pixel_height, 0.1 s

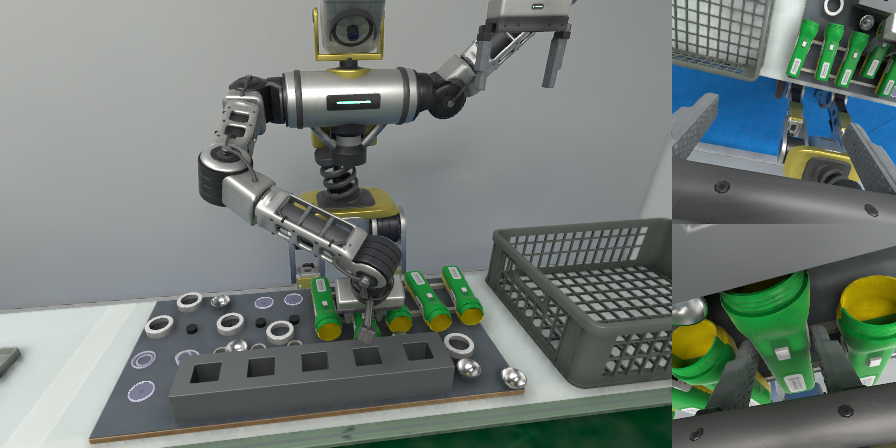R 44 475 574, -5 87 48, -100 0 -9, 48. L 297 68 671, 0 100 0, -99 0 -12, 110. Base. Camera 520, -1 44 90, 100 2 0

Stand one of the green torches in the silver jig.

R363316041500500500500 B500500500
